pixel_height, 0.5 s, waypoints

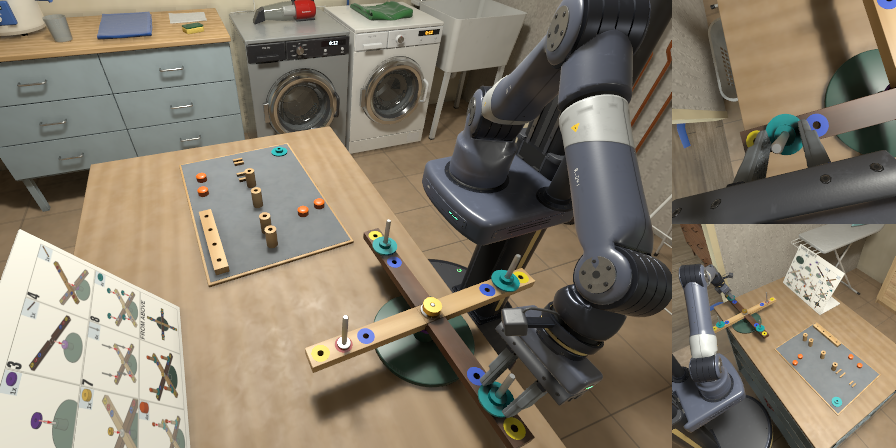R 242 523 228, -34 93 -15, -39 0 92, 36. Base. Camera 636, 1 67 74, 100 -2 0

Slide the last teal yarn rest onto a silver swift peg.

R513363183500500500500 B500500500
